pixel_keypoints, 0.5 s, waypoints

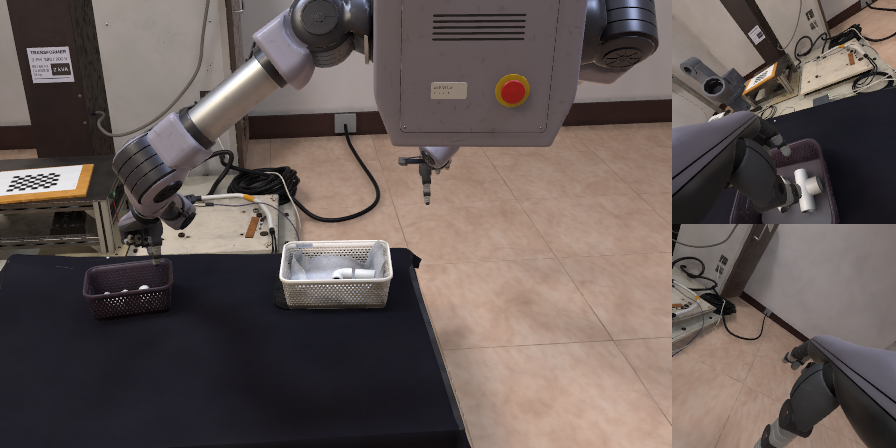R 234 -100 1985, 3 75 67, 6 -67 74, 96, tips 15 -12 123, 26 105 124, 5 106 125, -16 106 122, -40 102 103. L -406 68 1690, 2 90 44, 56 36 -75, 24, tips 15 -19 124, 23 -73 126, 5 -44 73, -11 -40 65, -27 -38 59. Base. Camera 1210, -2 -90 -44

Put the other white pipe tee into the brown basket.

R591385500590462500588420500 L346424491356507490347495493t500500500i500500500m500500500r500499500l500500500 B500500500
